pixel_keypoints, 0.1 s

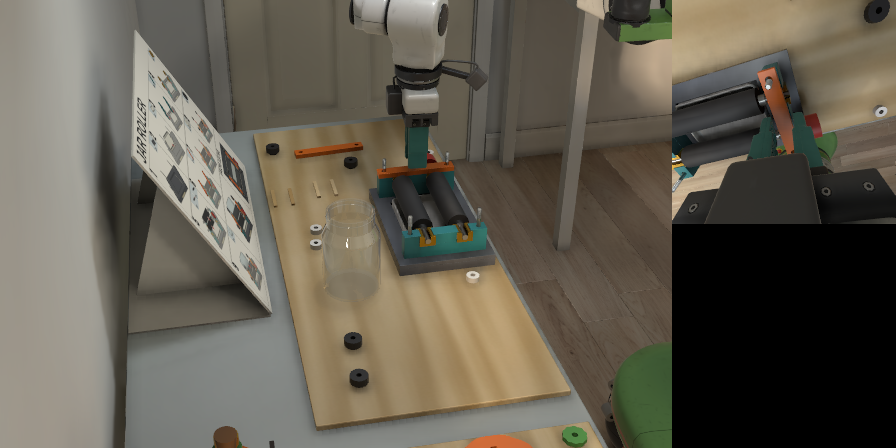R 124 -106 1475, 2 84 54, -7 -54 84, 22. Base. Camera 796, -3 -84 -54

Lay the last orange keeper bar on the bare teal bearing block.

R577276499573393499576374499 B500500500
